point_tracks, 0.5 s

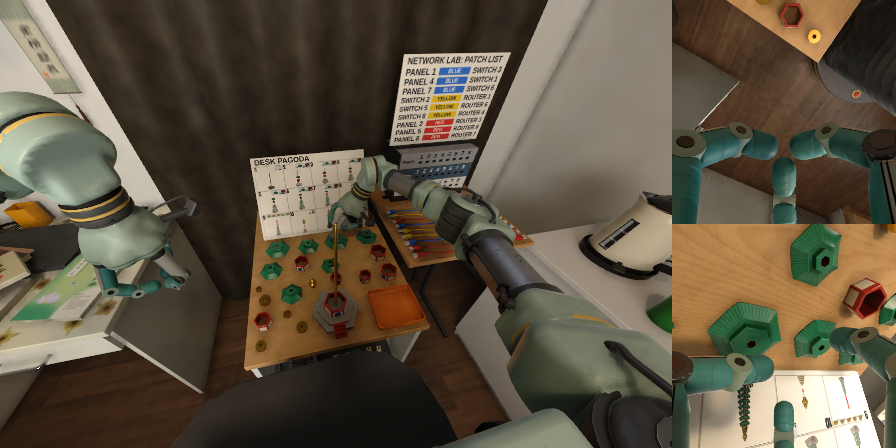R 8 15 771, -42 70 58, -91 -28 -32, 58, tips 0 -17 133, 41 24 147, -41 23 147. L -288 100 380, 0 75 66, 96 18 -21, 11, tips 0 14 132, 12 -7 132, -12 -7 132. Base. Camera 614, 0 -75 -66
0: (353.7, 201.0, 0.702)
1: (347.5, 230.5, 0.783)
2: (327.0, 224.3, 0.758)
3: (0.000, -0.017, 0.133)
4: (0.041, 0.024, 0.147)
5: (-0.041, 0.023, 0.147)
10: (121.5, 230.3, 0.302)
11: (173.0, 284.3, 0.377)
12: (158.2, 280.0, 0.384)
13: (0.000, 0.014, 0.132)
14: (0.012, -0.007, 0.132)
15: (-0.012, -0.007, 0.132)
base: (0.000, 0.000, 0.000)

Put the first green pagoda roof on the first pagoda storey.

0: (354.8, 209.9, 0.731)
1: (348.5, 236.2, 0.818)
2: (330.1, 225.4, 0.812)
5: (-0.041, 0.024, 0.147)
10: (121.5, 230.3, 0.302)
11: (172.9, 284.3, 0.377)
12: (158.3, 280.0, 0.384)
13: (0.000, 0.014, 0.133)
14: (0.013, -0.007, 0.132)
